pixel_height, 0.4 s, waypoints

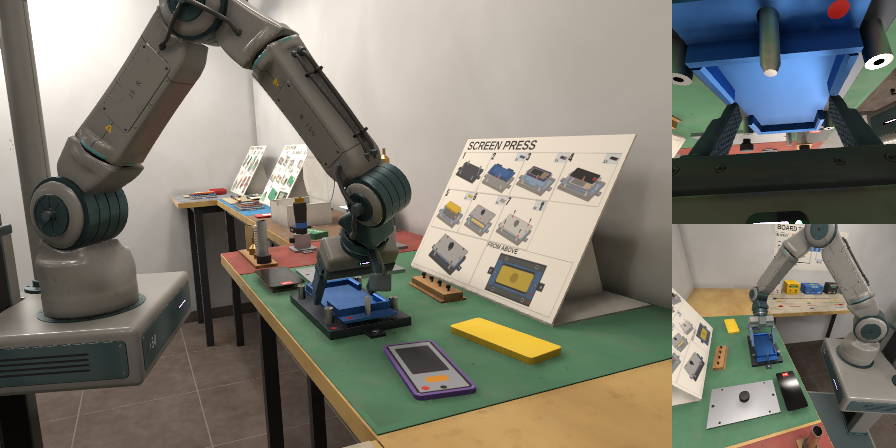R 1 247 853, -23 76 61, -94 0 -35, 85. Base. Camera 283, -1 16 99, 100 6 0

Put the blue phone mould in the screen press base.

R344293031500500500490 B500500500
